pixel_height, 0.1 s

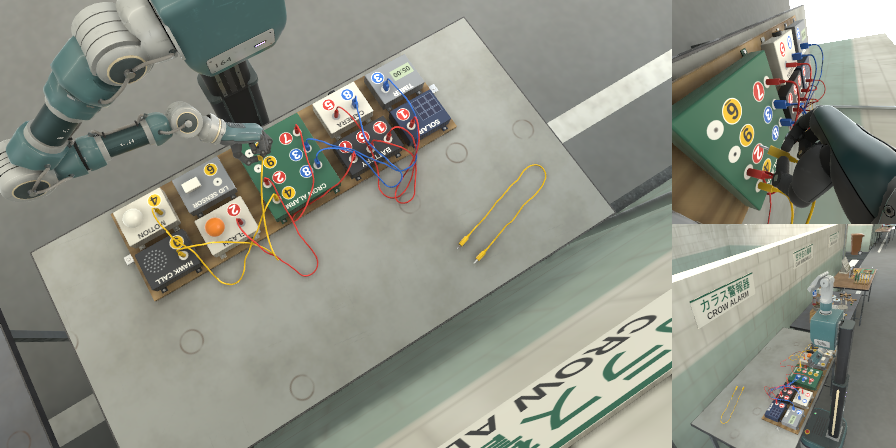R -184 1087 431, 36 78 -52, 82 0 57, 0, tips 17 35 106, 19 56 109, 6 45 63, -10 44 55, -22 42 50. Base. Camera 1187, 0 97 24, 100 0 0

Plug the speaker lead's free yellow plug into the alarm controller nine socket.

R258160093479493485499t501508496i502491495m500500500r500499500l500500500
